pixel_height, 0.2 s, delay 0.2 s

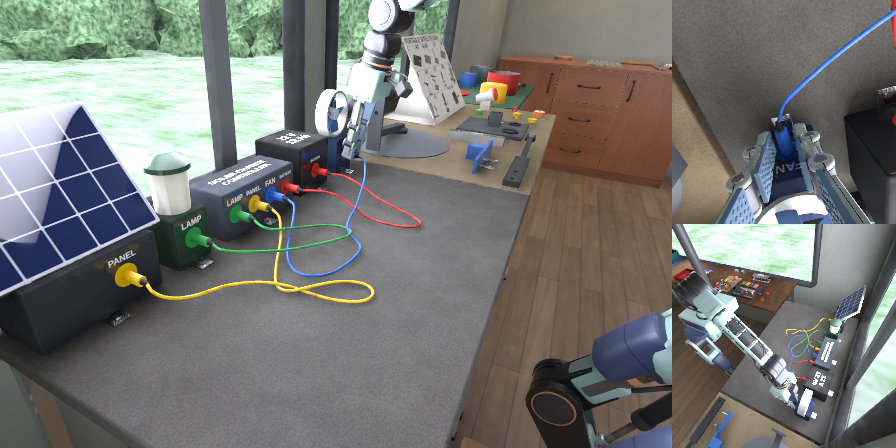R 47 277 919, -21 97 12, -48 0 -88, 22. Base. Camera 338, 2 46 89, 100 -3 0

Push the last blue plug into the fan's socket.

R358136088500500500506
